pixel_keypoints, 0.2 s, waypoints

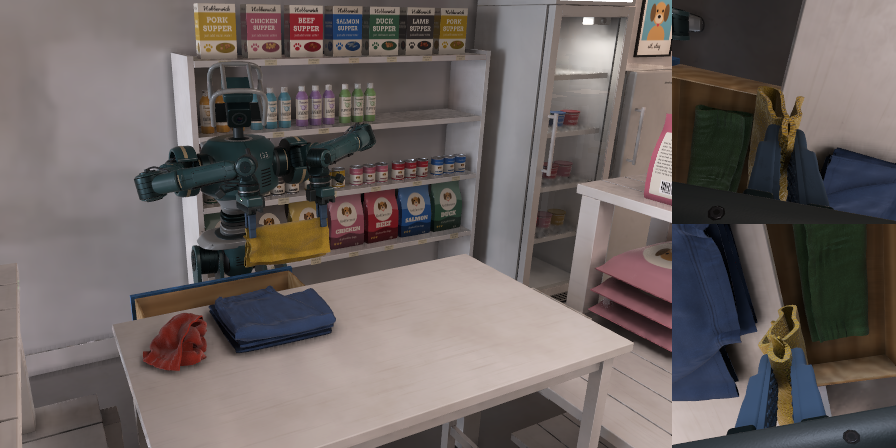R -258 29 1825, 3 97 25, -46 -21 86, 12. L -45 -5 1926, 4 97 25, 46 20 -86, 7. Base. Camera 1723, 1 -95 -33

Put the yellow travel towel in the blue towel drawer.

R412455500417513502414511498 L483442500486497502484495498 B496473501
